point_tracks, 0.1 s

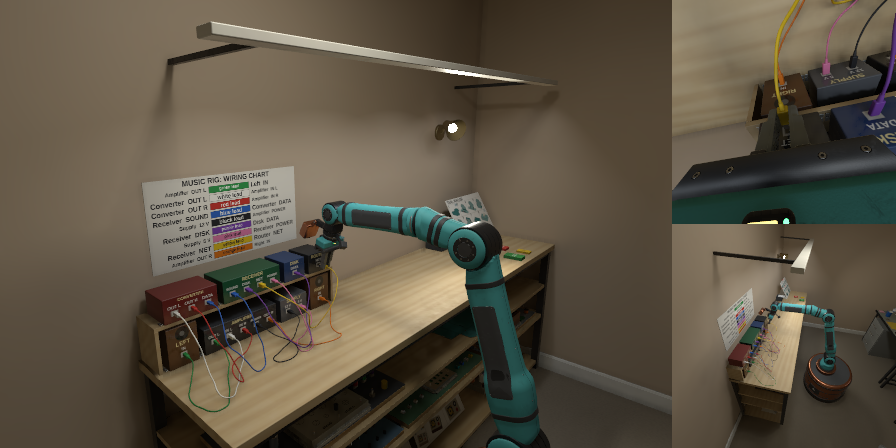R -42 159 1650, -19 89 41, -70 17 -70, 14. Camera 733, -1 -97 -24
0: (329.8, 236.6, 1.601)
1: (327.3, 262.7, 1.662)
2: (321.1, 264.7, 1.638)

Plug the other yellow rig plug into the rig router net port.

0: (329.7, 236.5, 1.601)
1: (325.8, 262.8, 1.658)
2: (322.2, 264.1, 1.644)
